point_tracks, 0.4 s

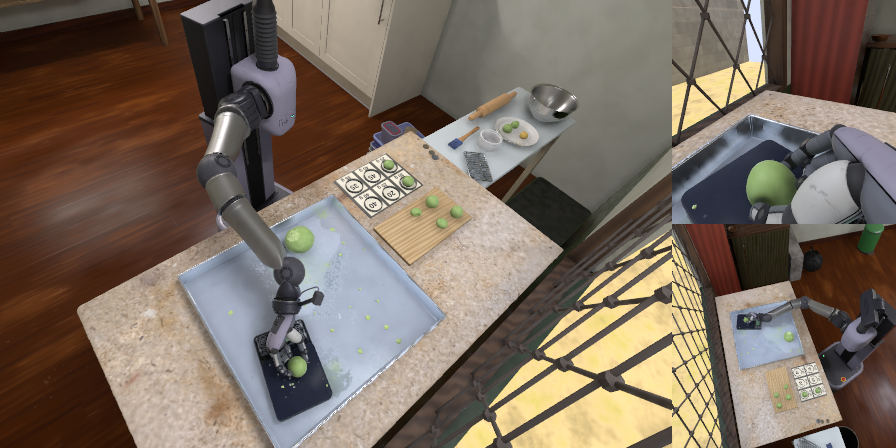R -86 307 753, 45 85 26, -71 52 -47, 18, tips 13 18 104, 12 62 105, 5 36 59, -8 34 53. Base. Camera 863, 10 -58 -81
0: (268.0, 320.9, 0.721)
1: (302.4, 357.3, 0.762)
2: (289.0, 369.8, 0.744)
3: (0.013, 0.018, 0.104)
4: (0.012, 0.062, 0.105)
5: (0.005, 0.036, 0.059)
6: (-0.008, 0.034, 0.053)
base: (0.000, 0.000, 0.000)

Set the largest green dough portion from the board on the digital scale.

0: (267.6, 323.6, 0.732)
1: (304.6, 356.7, 0.776)
2: (284.4, 375.3, 0.749)
3: (0.012, 0.003, 0.105)
4: (0.012, 0.074, 0.105)
5: (0.005, 0.036, 0.062)
6: (-0.008, 0.034, 0.056)
